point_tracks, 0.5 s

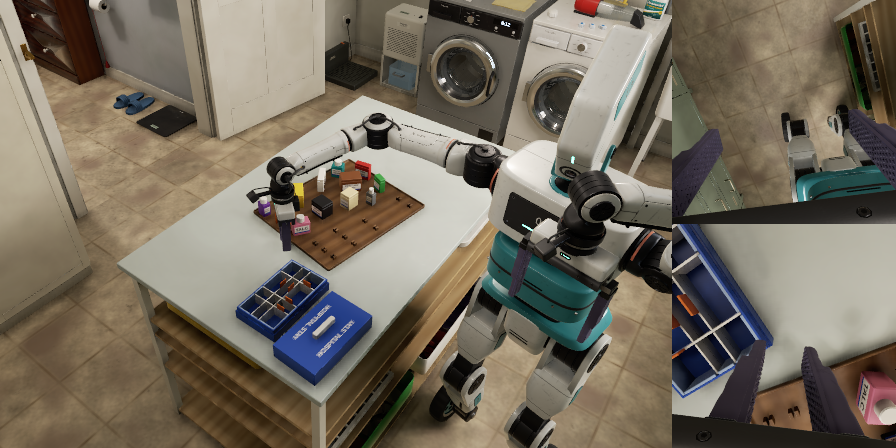R -150 52 1686, -1 75 66, -22 -65 73, 37. L 377 153 1008, -1 75 66, -67 -50 55, 128. Base. Camera 1259, 1 -75 -66
0: (282.5, 209.7, 1.606)
1: (286.1, 247.2, 1.665)
2: (283.0, 234.3, 1.707)
10: (566.7, 261.9, 0.928)
11: (512.2, 286.3, 1.048)
12: (585.7, 334.7, 0.967)
base: (0.000, 0.000, 0.000)

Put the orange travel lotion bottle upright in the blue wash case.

0: (280.9, 182.0, 1.709)
1: (289.4, 216.3, 1.775)
2: (276.4, 208.6, 1.802)
10: (566.7, 261.8, 0.928)
11: (512.2, 286.3, 1.048)
12: (585.8, 334.7, 0.967)
